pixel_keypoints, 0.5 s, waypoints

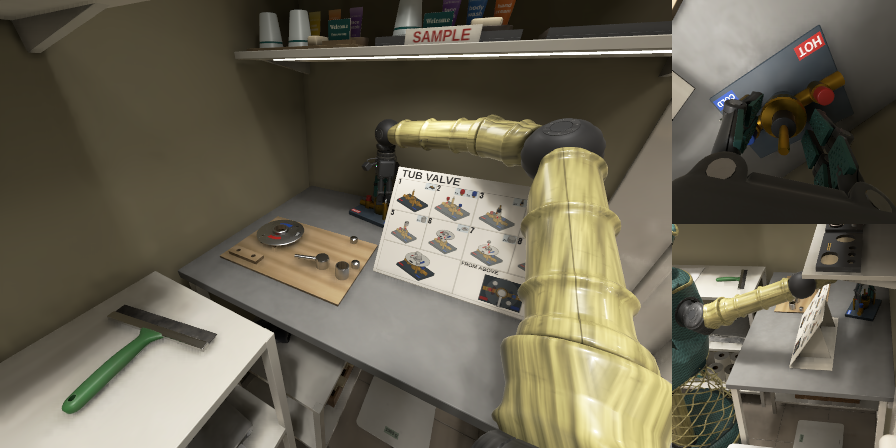R 173 -104 969, 0 86 52, -2 -52 86, 63. Base. Head -30 31. Camera 495, 0 -86 -52

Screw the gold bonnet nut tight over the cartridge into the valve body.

R547415505547468505542454504 B500500500
